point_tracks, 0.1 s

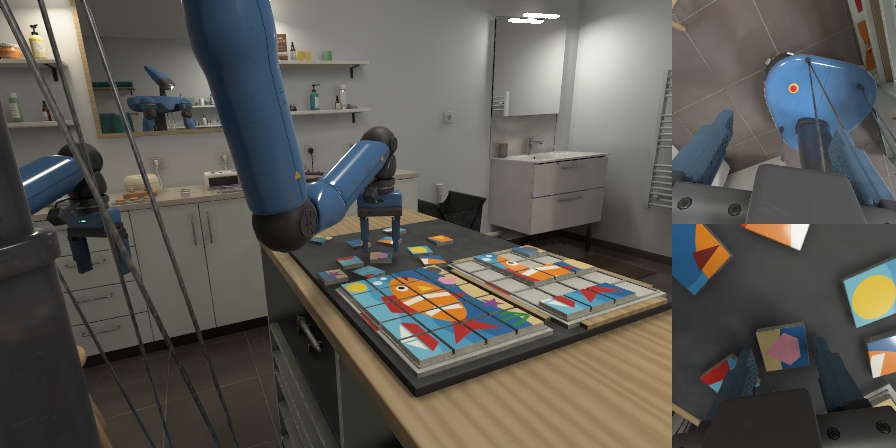R 100 49 850, 5 97 25, 99 -2 -13, 56. L -491 92 801, 6 97 25, 97 1 -26, 94. Base. Camera 1172, -6 -97 -25
0: (378.4, 192.0, 0.819)
1: (362.7, 244.8, 0.855)
2: (396.7, 244.4, 0.844)
10: (91.1, 211.1, 0.771)
11: (125.7, 267.2, 0.786)
12: (82.2, 265.3, 0.815)
base: (0.000, 0.000, 0.000)

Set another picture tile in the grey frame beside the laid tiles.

0: (378.4, 197.1, 0.822)
1: (362.8, 249.6, 0.857)
2: (396.6, 249.3, 0.847)
10: (91.2, 211.1, 0.771)
11: (125.8, 267.2, 0.786)
12: (82.3, 265.3, 0.815)
